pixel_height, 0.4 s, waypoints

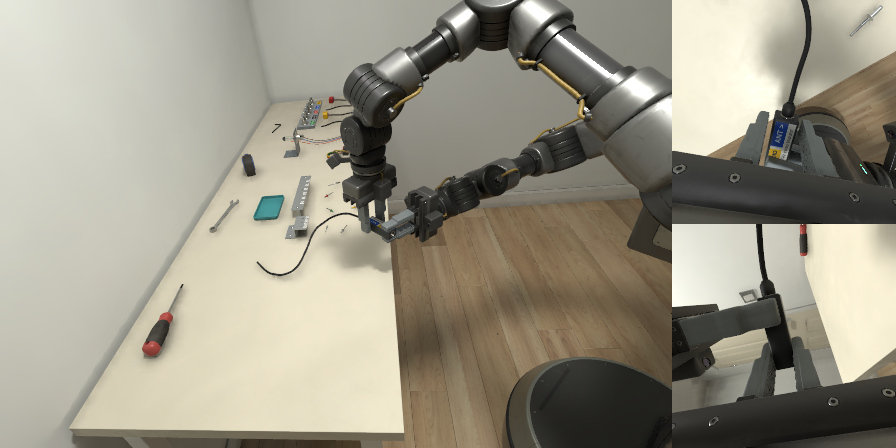R 50 481 627, -85 0 -53, 0 100 0, 19. L 20 476 659, 0 100 1, 75 0 66, 34. Camera 606, -7 58 81, 99 13 0

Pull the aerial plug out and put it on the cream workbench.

R388231125500500500481 L368219131500500500500
